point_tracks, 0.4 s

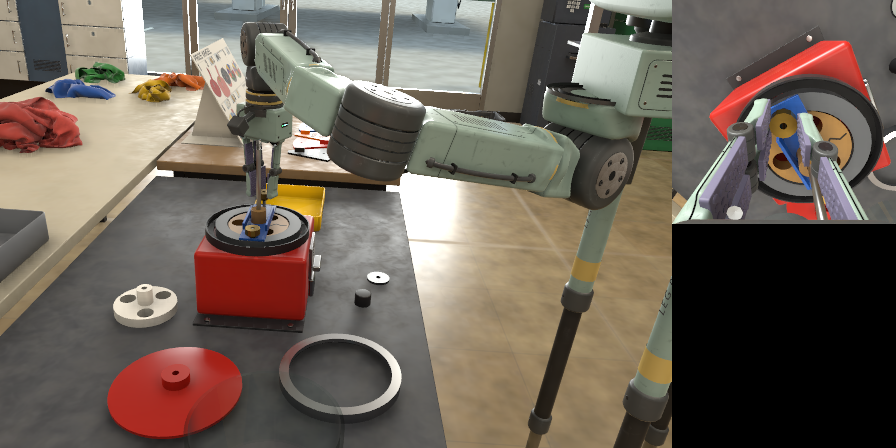R -130 -69 1006, -6 91 42, 86 26 -44, 23. Base. Camera 554, 6 -91 -42
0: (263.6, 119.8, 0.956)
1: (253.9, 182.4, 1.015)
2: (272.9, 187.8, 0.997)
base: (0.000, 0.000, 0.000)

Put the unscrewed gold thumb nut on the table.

0: (271.4, 112.0, 0.972)
1: (263.5, 174.6, 1.029)
2: (278.0, 178.7, 1.014)
